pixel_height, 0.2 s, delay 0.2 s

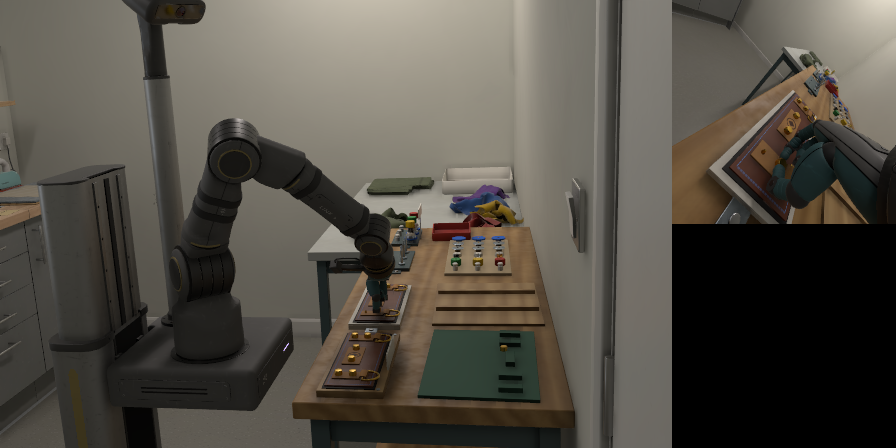R 57 524 1503, 1 100 -1, 18 1 98, 3, tips 15 27 90, 16 49 92, 5 37 58. Base. Camera 546, -1 22 98, 100 6 0

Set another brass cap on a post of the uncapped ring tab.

R378312020500500500498t499503499i500498499m500500500 B500500500
